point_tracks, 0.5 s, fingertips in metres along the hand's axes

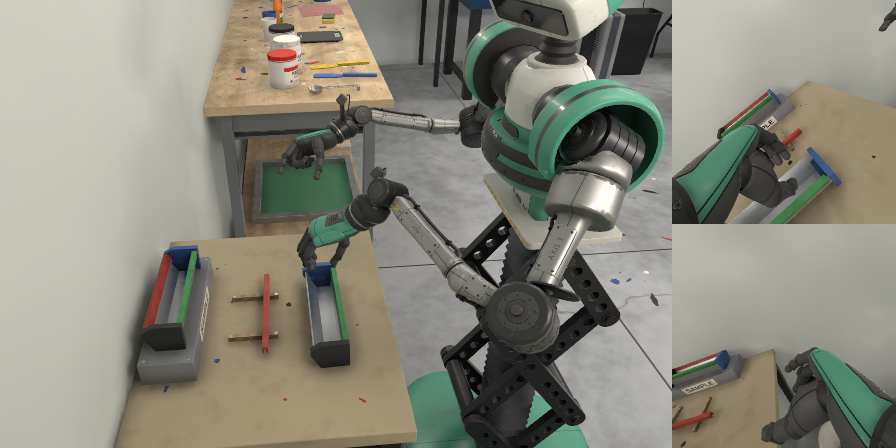R -94 -130 1430, -27 90 -35, -94 -17 29, 57, tips 14 -2 125, 15 95 126, 6 44 74, -10 40 66, -22 39 59. L -25 71 1185, -10 77 63, 99 14 -2, 27, tips 15 -26 124, 21 -68 125, 3 -68 125, -13 -68 122, -27 -70 110. Base. Camera 813, -2 -84 -55
0: (311.0, 130.4, 1.471)
1: (311.8, 173.2, 1.419)
2: (283.4, 168.9, 1.441)
3 thumb: (0.014, -0.002, 0.125)
4 index: (0.015, 0.095, 0.126)
5 middle: (0.006, 0.044, 0.074)
6 ring: (-0.010, 0.040, 0.066)
7 little: (-0.022, 0.039, 0.059)
10: (328.0, 211.9, 1.109)
11: (334.0, 258.8, 1.184)
12: (311.6, 255.7, 1.185)
13 thumb: (0.015, -0.026, 0.124)
14 index: (0.021, -0.068, 0.125)
15 middle: (0.003, -0.068, 0.125)
16 ring: (-0.013, -0.068, 0.122)
17 little: (-0.027, -0.070, 0.110)
base: (0.000, 0.000, 0.000)

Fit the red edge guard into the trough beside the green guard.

0: (310.8, 130.6, 1.472)
1: (311.7, 173.3, 1.419)
2: (283.3, 169.0, 1.441)
3 thumb: (0.015, -0.002, 0.125)
6 ring: (-0.010, 0.041, 0.066)
7 little: (-0.021, 0.039, 0.060)
10: (264.9, 217.4, 1.124)
11: (281.5, 261.3, 1.201)
12: (259.2, 260.5, 1.204)
14 index: (0.021, -0.069, 0.125)
15 middle: (0.004, -0.068, 0.125)
16 ring: (-0.013, -0.069, 0.122)
